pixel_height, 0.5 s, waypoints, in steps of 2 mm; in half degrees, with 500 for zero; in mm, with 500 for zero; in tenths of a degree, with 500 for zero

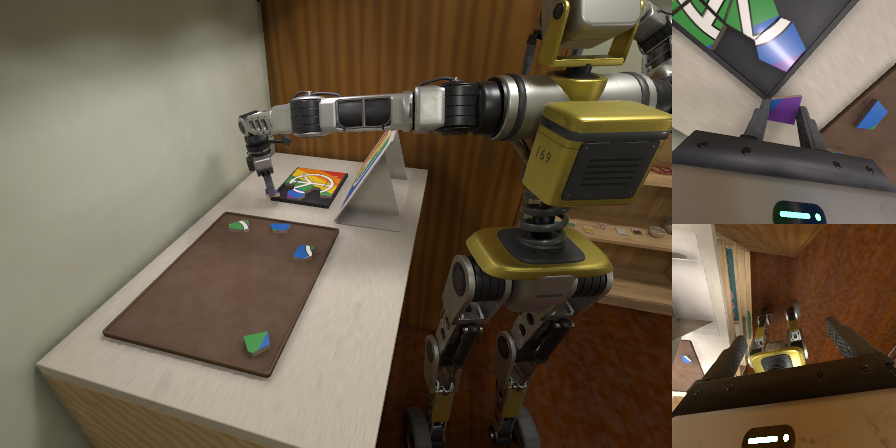R 557 183 1023, 0 100 0, 100 0 6, 110. L -203 524 1009, 15 99 3, 23 -1 -97, 37. Base. Camera 1441, 0 54 84, 100 0 0

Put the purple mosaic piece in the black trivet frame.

R548069629 L280184454501558500490 B500500500
